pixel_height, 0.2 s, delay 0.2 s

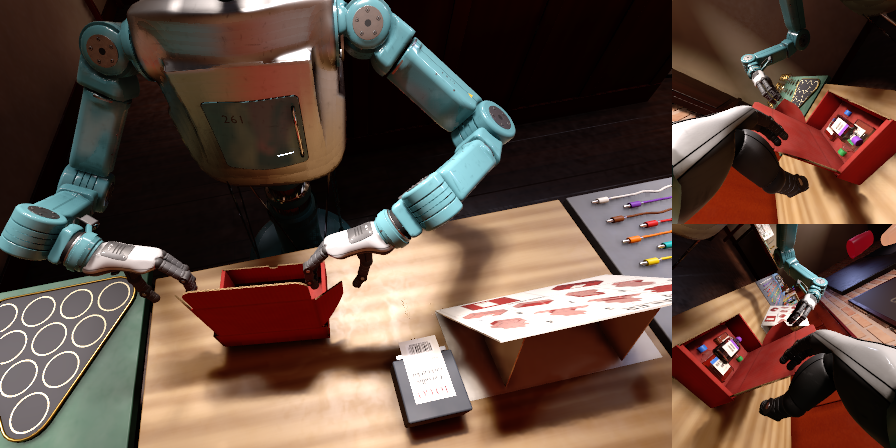R -331 583 269, 28 92 -28, 96 -27 7, 62, tips 15 8 125, 21 85 126, 4 85 126. L -34 583 284, -25 92 -31, 96 27 3, 62, tips 16 -8 125, 21 -85 126, 4 -85 125. Base. Camera 808, -5 82 57, 100 6 0

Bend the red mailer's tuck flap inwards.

R167290230505502501502t500497500i500503500m500503500 L332273231500498500498t500497500i500502500m500502500 B500500500
